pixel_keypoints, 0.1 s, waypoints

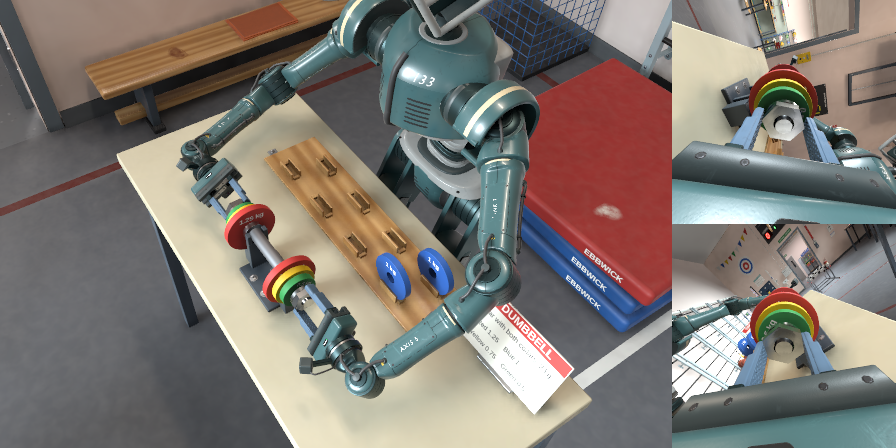R -229 -37 1459, 56 63 -53, -73 68 5, 48. L -61 157 1294, -55 -63 54, 38 -77 -51, 55. Base. Camera 1199, 0 -65 -76

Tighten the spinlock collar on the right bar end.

R376428500401459488397489510 L502679502481600519459627485 B500500500
